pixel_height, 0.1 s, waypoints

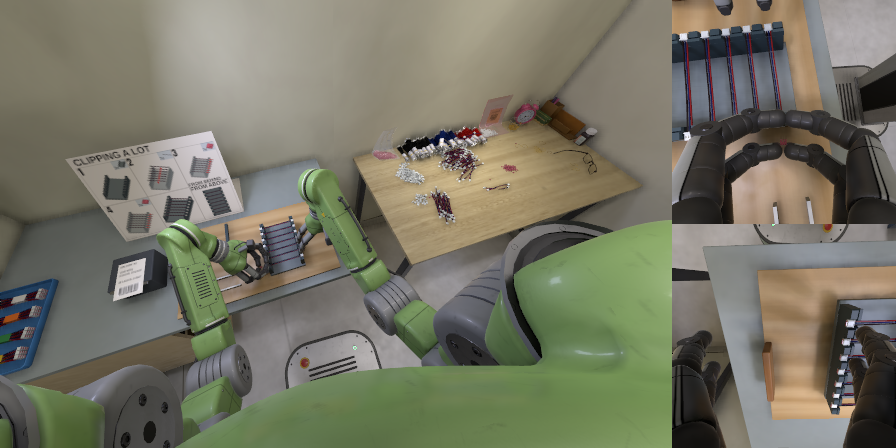R -41 642 348, -1 100 0, -95 0 -32, 126, tips 18 -79 144, 18 78 144, -18 79 145, -18 -78 144. L -225 672 264, 52 85 8, 16 0 -99, 0, tips 18 8 130, 18 -6 130, -18 -9 131, -18 8 131. Base. Camera 730, 0 85 53, 100 0 0

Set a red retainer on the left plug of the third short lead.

R323237086500500499500t500500501i500500500m500500500r500501500 L266265057500500499500t500499500i500501499m500503498r500497498 B500500500
